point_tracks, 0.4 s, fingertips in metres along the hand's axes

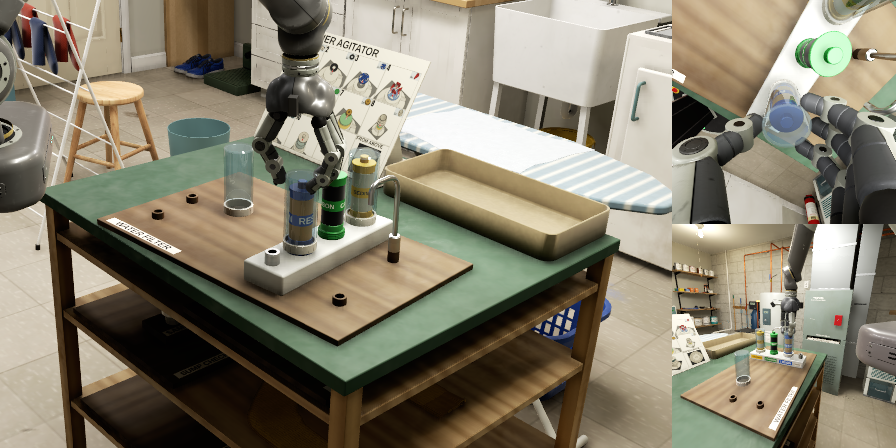R -60 -84 1532, -2 91 42, 99 9 -15, 53, tips 0 -36 175, 30 27 177, 0 40 178, -30 26 176. Base. Camera 754, 5 -91 -41
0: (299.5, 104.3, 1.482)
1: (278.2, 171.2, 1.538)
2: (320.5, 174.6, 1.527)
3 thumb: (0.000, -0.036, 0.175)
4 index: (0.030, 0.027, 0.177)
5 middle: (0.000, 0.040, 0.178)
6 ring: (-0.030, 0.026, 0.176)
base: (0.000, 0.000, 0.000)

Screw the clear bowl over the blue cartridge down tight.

0: (301.8, 103.5, 1.488)
1: (293.7, 167.2, 1.559)
2: (307.9, 178.1, 1.511)
3 thumb: (0.000, -0.018, 0.171)
4 index: (0.030, 0.024, 0.176)
5 middle: (0.000, 0.020, 0.175)
6 ring: (-0.030, 0.024, 0.176)
